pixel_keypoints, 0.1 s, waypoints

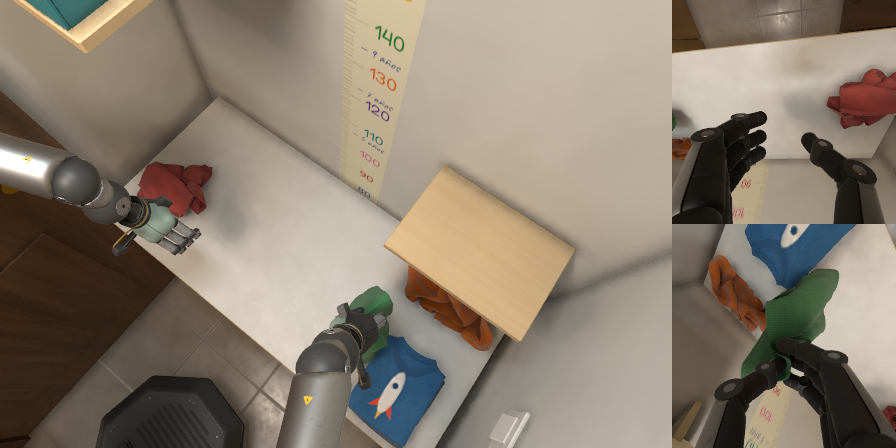R 61 200 883, 27 0 96, -91 34 25, 1, tips 0 -6 143, 23 2 144, 0 13 148, -23 4 145. L -352 12 967, 20 22 96, -68 -68 29, 40, tips 0 29 145, 23 -28 147, 0 -28 146, -23 -28 147. Base. Camera 1176, 1 -35 -94

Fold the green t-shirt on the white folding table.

R521671499538645499532648498t500509496i500499500m500489495r500497498 L311488501336492502353522500t500500500i500500500m500500500r500500500 B501500500
